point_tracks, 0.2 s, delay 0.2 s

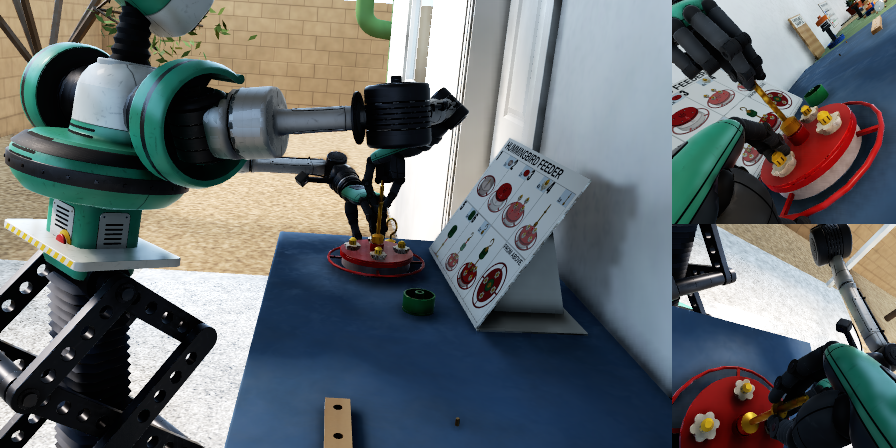R 92 -48 1357, -10 96 27, -89 -20 42, 9, tips 15 35 124, 24 58 125, 6 60 125, -10 40 62, -21 39 56. L 69 31 1462, 19 96 -19, -44 26 86, 64, tips 15 -11 124, 24 -89 125, 6 -90 125, -10 -43 56, -22 -42 50. Base. Camera 463, 7 -96 -27
0: (387.8, 139.3, 1.325)
1: (387.6, 200.2, 1.351)
2: (374.1, 197.4, 1.363)
3: (0.015, 0.035, 0.124)
4: (0.024, 0.058, 0.125)
5: (0.006, 0.060, 0.125)
6: (-0.010, 0.040, 0.062)
7: (-0.021, 0.039, 0.056)
10: (355.9, 184.6, 1.484)
11: (358.0, 242.1, 1.498)
12: (376.6, 232.8, 1.426)
13: (0.015, -0.011, 0.124)
14: (0.024, -0.089, 0.125)
15: (0.006, -0.090, 0.125)
16: (-0.010, -0.043, 0.056)
17: (-0.022, -0.042, 0.050)
base: (0.000, 0.000, 0.000)

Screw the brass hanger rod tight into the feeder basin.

0: (387.3, 139.4, 1.324)
1: (382.4, 200.0, 1.349)
2: (379.8, 197.4, 1.368)
3: (0.017, 0.051, 0.118)
4: (0.022, 0.052, 0.122)
5: (0.006, 0.052, 0.122)
6: (-0.010, 0.040, 0.060)
7: (-0.021, 0.039, 0.053)
10: (356.0, 187.4, 1.486)
11: (359.1, 244.1, 1.493)
12: (374.6, 236.9, 1.434)
13: (0.017, -0.020, 0.124)
14: (0.022, -0.079, 0.126)
15: (0.007, -0.080, 0.124)
16: (-0.010, -0.042, 0.056)
17: (-0.021, -0.041, 0.051)
